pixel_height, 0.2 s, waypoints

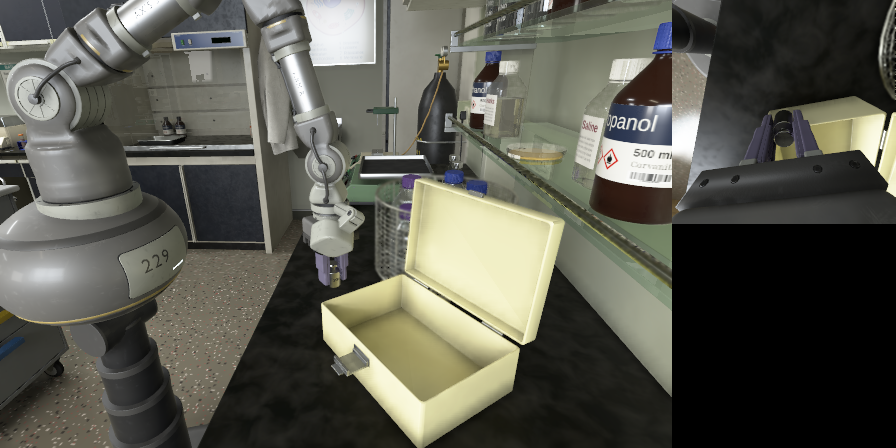R -20 369 653, -1 100 0, 87 0 50, 27. Camera 489, -1 37 93, 100 4 0

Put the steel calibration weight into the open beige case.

R376281139500500500474
